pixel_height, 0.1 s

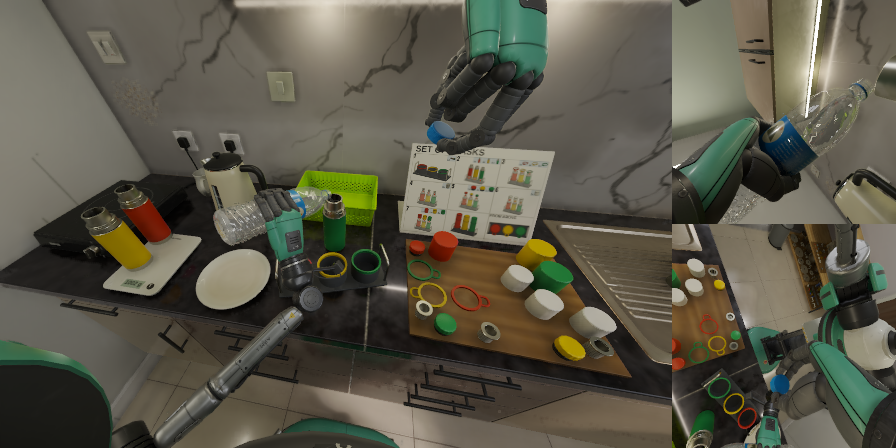R 127 95 271, -28 91 32, 33 40 -86, 23, tips 15 27 124, 24 65 125, 6 66 125, -10 43 56, -22 42 51. L -148 313 410, -64 -1 77, -23 95 -18, 39, tips 19 -20 123, 21 -79 125, 4 -70 128, -13 -73 121, -28 -78 109. Base. Head 10 40. Camera 552, 0 67 74, 100 1 0

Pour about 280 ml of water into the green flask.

R444128458500500500485t501517495i498490497m500491497r500500500l500500500 L272204241499500500485t501457484i499517498m501522491r500503499l500502500 B500500500
